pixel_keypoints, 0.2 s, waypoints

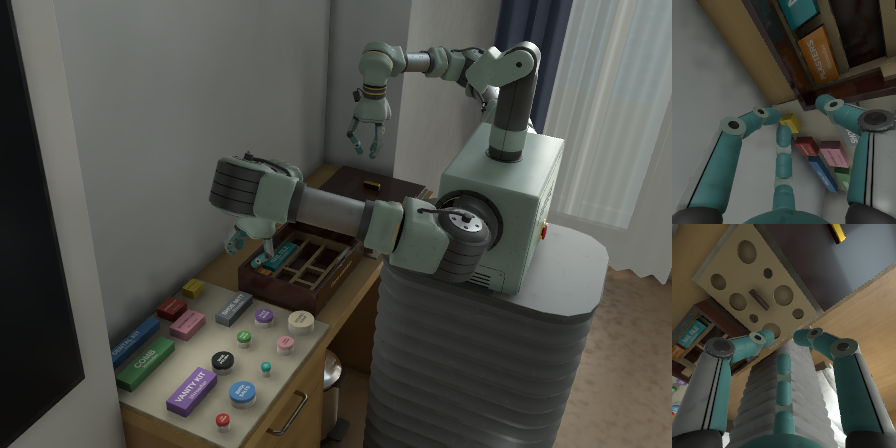R 86 -193 1765, -6 85 52, 99 9 -5, 26, tips 0 -21 147, 18 10 147, -18 10 147. L -221 57 1550, -45 62 64, 78 62 -6, 34, tips 0 47 147, 12 -6 147, -12 -7 147. Base. Camera 985, 5 -85 -52

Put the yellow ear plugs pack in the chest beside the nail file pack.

R536324500521387500541389500t500499500i500500500m500500500 L384493487380555488361535490t500500500i500500500m500500500 B500500500
